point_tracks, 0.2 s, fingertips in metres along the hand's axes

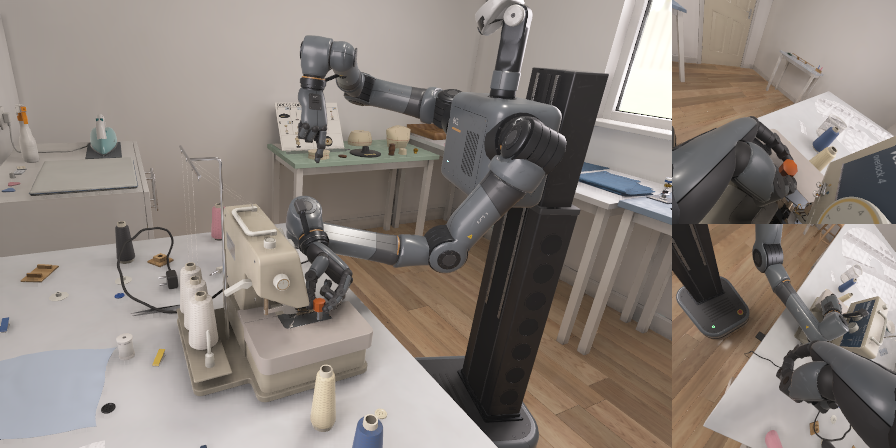R -73 -221 1145, -33 56 76, 22 83 -51, 0, tips 35 77 95, 30 110 121, 6 40 65, -13 38 60. L -28 152 807, -30 76 -57, -95 -30 10, 6, tips 16 -29 123, 25 -59 125, 6 -45 64, -14 -43 57. Base. Camera 1312, 6 -92 -38
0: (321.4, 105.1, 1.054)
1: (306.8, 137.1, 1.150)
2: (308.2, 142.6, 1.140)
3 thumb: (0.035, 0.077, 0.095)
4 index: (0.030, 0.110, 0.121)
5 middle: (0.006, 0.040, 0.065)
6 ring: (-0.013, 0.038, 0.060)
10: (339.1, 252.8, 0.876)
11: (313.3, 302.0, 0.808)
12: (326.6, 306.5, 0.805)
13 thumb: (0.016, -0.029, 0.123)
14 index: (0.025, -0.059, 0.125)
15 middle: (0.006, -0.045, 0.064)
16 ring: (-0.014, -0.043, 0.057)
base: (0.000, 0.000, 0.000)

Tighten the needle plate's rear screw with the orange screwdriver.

0: (321.3, 105.1, 1.054)
1: (306.7, 137.1, 1.150)
2: (308.1, 142.6, 1.140)
3 thumb: (0.035, 0.077, 0.094)
4 index: (0.029, 0.110, 0.121)
10: (339.4, 251.4, 0.873)
11: (315.1, 301.0, 0.806)
12: (325.2, 304.5, 0.804)
13 thumb: (0.022, -0.053, 0.115)
14 index: (0.023, -0.037, 0.115)
16 ring: (-0.013, -0.043, 0.057)
